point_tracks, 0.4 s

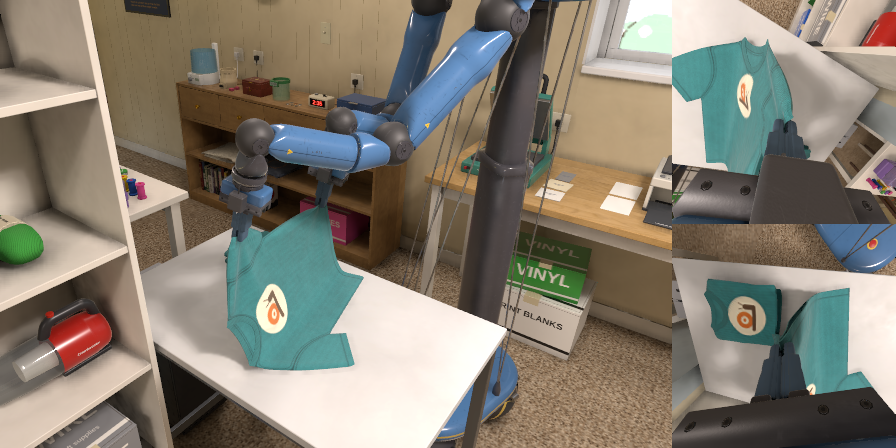R -38 -61 1354, -23 82 53, 91 38 -19, 4. L -206 20 1101, -23 82 52, -91 -37 19, 4. Base. Camera 823, 2 -88 -47
0: (330.7, 159.7, 1.290)
1: (316.3, 198.2, 1.356)
2: (324.6, 201.6, 1.352)
10: (246.7, 183.9, 1.039)
11: (234.2, 230.1, 1.104)
12: (243.8, 234.2, 1.099)
base: (0.000, 0.000, 0.000)

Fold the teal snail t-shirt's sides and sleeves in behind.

0: (323.3, 154.5, 1.276)
1: (303.0, 192.2, 1.334)
2: (310.0, 195.5, 1.335)
10: (262.9, 173.9, 0.992)
11: (240.7, 220.9, 1.051)
12: (249.7, 224.9, 1.051)
